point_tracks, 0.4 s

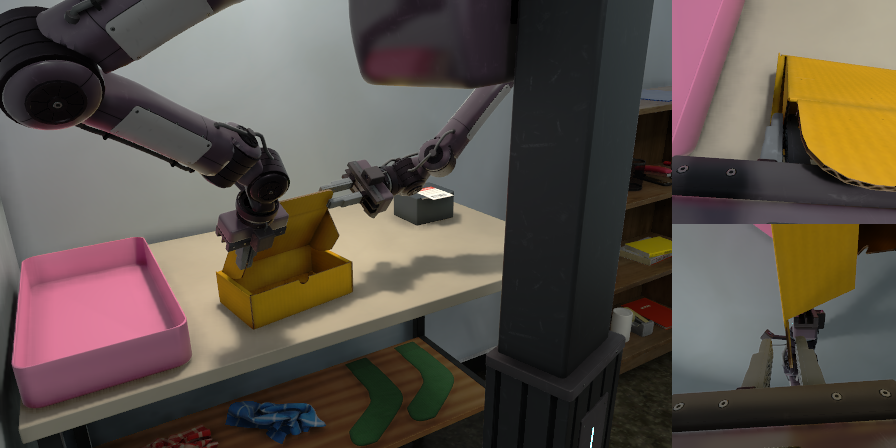R -13 -54 1057, -81 23 -55, 50 75 -42, 23. L -165 66 972, -26 68 69, 79 -26 56, 2. Base. Camera 500, -5 -94 -33
0: (375.1, 183.8, 1.122)
1: (322.7, 187.5, 1.066)
2: (333.8, 203.8, 1.048)
10: (254.0, 213.7, 0.890)
11: (248.8, 257.7, 0.979)
12: (237.9, 261.5, 0.966)
base: (0.000, 0.000, 0.000)

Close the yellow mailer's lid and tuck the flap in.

0: (372.8, 184.5, 1.118)
1: (320.8, 189.4, 1.060)
2: (330.4, 203.4, 1.044)
10: (253.4, 214.9, 0.891)
11: (249.2, 259.0, 0.980)
12: (237.5, 263.0, 0.966)
